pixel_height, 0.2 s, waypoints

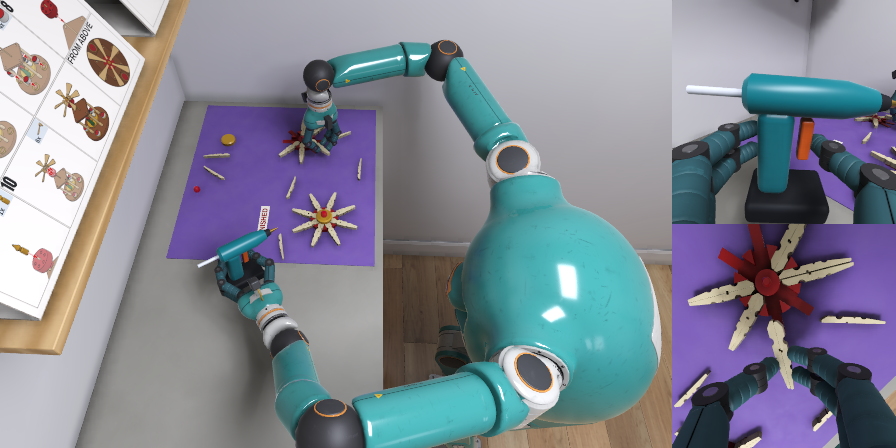R -48 1020 960, -1 100 1, 83 0 55, 9, tips 0 -13 146, 12 11 147, -12 14 147. L -217 952 561, -52 8 85, 85 2 52, 46, tips 0 32 146, 12 -31 147, -12 -31 147. Base. Camera 1067, -1 82 57, 100 1 0

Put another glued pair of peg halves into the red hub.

R321150027500500500491t500508497i500492497m500495499 L237261116500500500484t500494499i500505498m500505498
